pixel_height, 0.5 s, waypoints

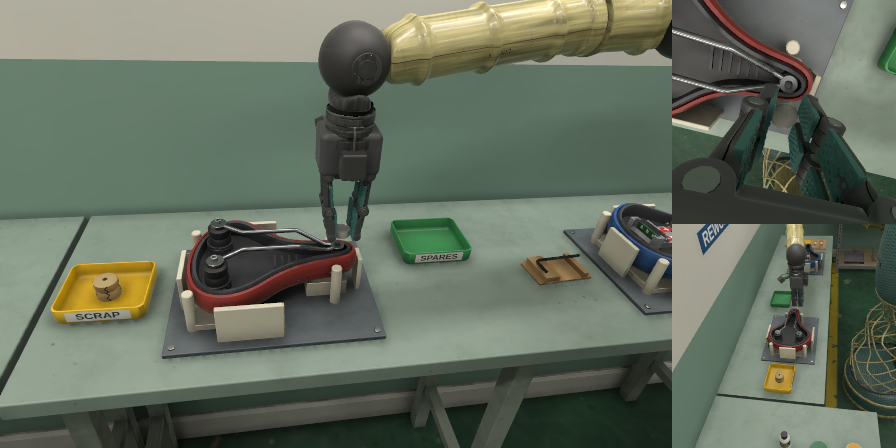R 28 371 556, -1 100 -1, 99 1 15, 22. Camera 511, 3 56 83, 100 -5 0

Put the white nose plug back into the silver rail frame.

R339226120500500500478
